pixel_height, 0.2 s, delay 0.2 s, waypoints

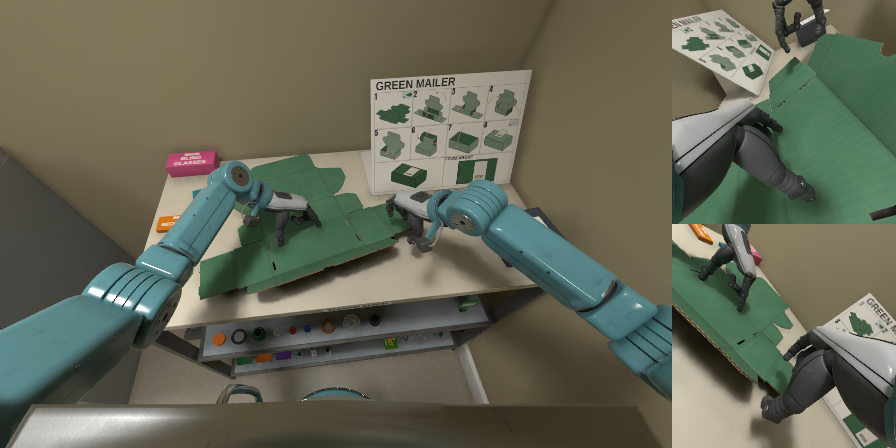R 149 530 373, -4 100 6, -47 -7 88, 44, tips 15 7 121, 15 88 123, 6 44 74. L -92 598 401, 13 97 -22, -85 -1 -53, 65, tips 16 8 124, 15 -101 125, 6 -44 74. Base. Head 0 54. Camera 624, 0 81 58, 100 0 0

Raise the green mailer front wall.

R380244093505499502487t500509488i500491488m500500500 L300236001500502499499t499499500i500500500m500500501 B500500500 E498497
